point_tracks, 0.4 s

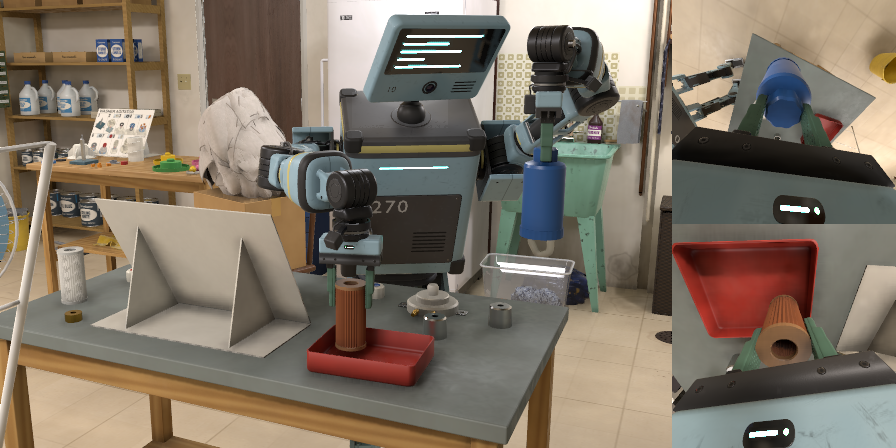R 27 140 1387, 0 98 22, -99 -4 16, 56. L 412 -139 1475, 2 97 23, -24 22 -95, 47. Base. Camera 554, -1 -97 -22
0: (350.2, 235.8, 1.361)
1: (370.1, 300.2, 1.381)
2: (329.6, 297.9, 1.393)
10: (547.7, 90.1, 1.448)
11: (545.2, 154.5, 1.443)
12: (544.4, 149.9, 1.507)
base: (0.000, 0.000, 0.000)

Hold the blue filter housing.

0: (350.2, 243.6, 1.365)
1: (378.6, 308.2, 1.383)
2: (321.1, 304.9, 1.399)
10: (547.7, 89.7, 1.448)
11: (545.2, 153.5, 1.450)
12: (544.5, 149.9, 1.500)
